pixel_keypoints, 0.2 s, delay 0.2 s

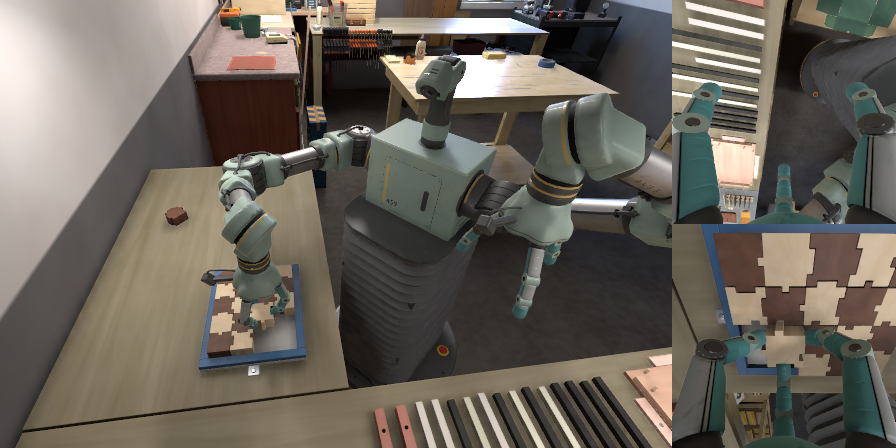R -162 189 753, -5 77 64, 37 -58 73, 43, tips 0 -30 147, 29 17 146, -22 12 146. L 284 72 566, -2 76 65, -75 -44 49, 142, tips 0 82 147, 71 -41 147, -71 -41 147. Base. Camera 703, 3 -76 -64

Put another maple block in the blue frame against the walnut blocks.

R420576504419643511430618496t501514495i486485494m507495497 L701478500626530500725605500 B500500500
